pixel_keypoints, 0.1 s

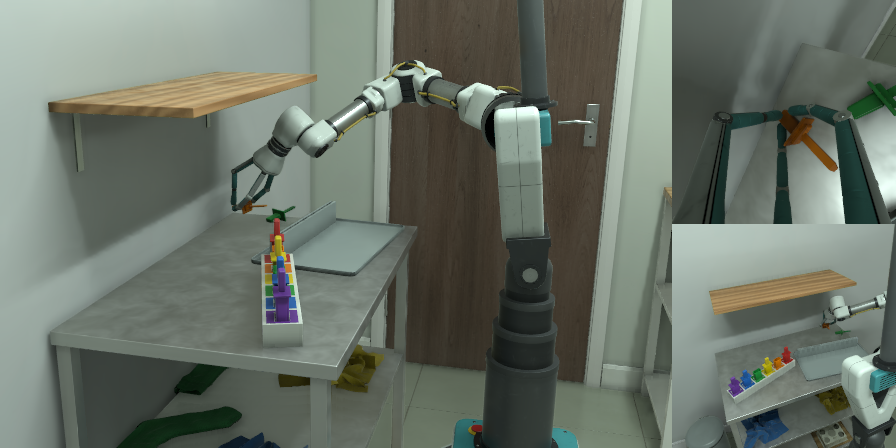R -270 -51 2068, -57 70 43, 74 67 -11, 14, tips 0 -9 196, 15 5 198, -15 4 198. Base. Camera 567, 1 -96 -27

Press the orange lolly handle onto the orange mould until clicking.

R423421497399465498404473498t500502499i486496496m514497495 B500500500
